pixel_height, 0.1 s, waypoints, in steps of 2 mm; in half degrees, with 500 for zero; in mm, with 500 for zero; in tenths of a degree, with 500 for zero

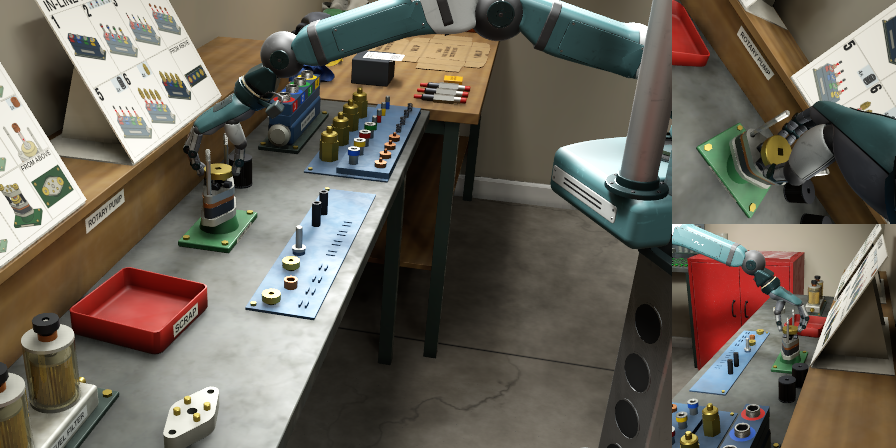R -191 546 1387, -1 100 10, -100 -1 -1, 44, tips 15 16 125, 21 76 125, 4 76 125. Base. Camera 1472, 1 42 91, 100 -3 0

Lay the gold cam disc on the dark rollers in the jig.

R217170460500500500486t502527494i499482496m500490498 B500500500
